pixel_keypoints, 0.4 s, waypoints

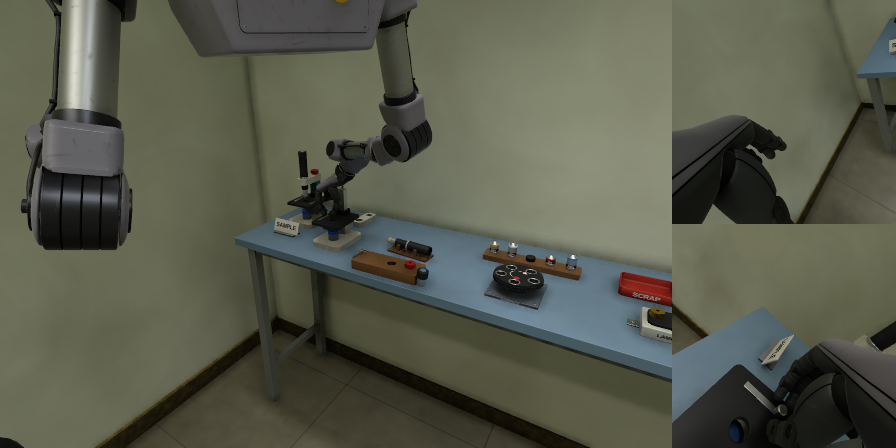R -23 -42 1339, 6 92 39, -86 -15 48, 20, tips 15 30 124, 22 65 125, 5 65 125, -12 42 60, -27 39 54. L -505 9 855, 5 92 38, 46 32 -83, 96, tips 15 12 123, 26 -105 124, 5 -106 125, -16 -106 122, -40 -102 103. Base. Camera 561, -4 -93 -37

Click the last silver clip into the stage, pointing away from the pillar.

R486415478497470477484465490t500489501i501510500m500509500r500499505l500499505 L247423500
